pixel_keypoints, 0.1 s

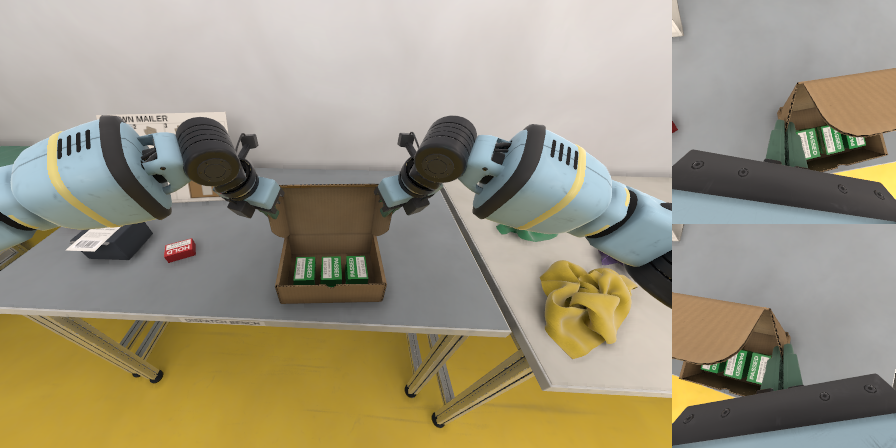R 116 -30 526, -20 37 91, 91 -28 31, 2. L -143 -25 519, 17 36 92, 93 24 -27, 2. Base. Head 0 42. Camera 516, 0 -74 -67

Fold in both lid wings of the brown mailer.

R564452474542486495548485485 L421454479443488498437487488 B500500500
